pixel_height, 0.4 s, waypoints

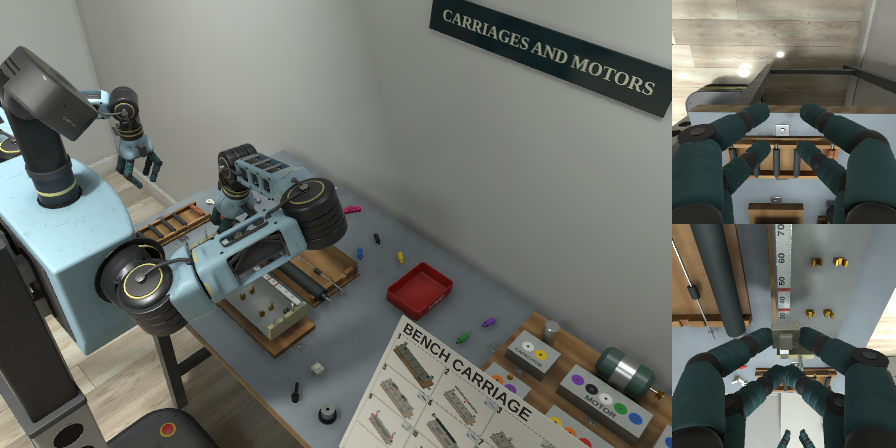R -220 892 989, -19 97 18, -71 -1 -71, 16, tips 19 -14 130, 19 17 130, -19 5 130, -19 -5 130. L -493 930 1224, 0 100 0, 70 0 71, 23, tips 19 20 131, 19 -19 131, -19 -20 131, -19 19 131. Base. Camera 1039, 2 66 75, 100 -3 0

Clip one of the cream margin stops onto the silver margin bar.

R231234122500499500484t500517493i500470484m500475483r500526483 L141176109500500500499t500500500i500500500m500500500r500500499 B501500500
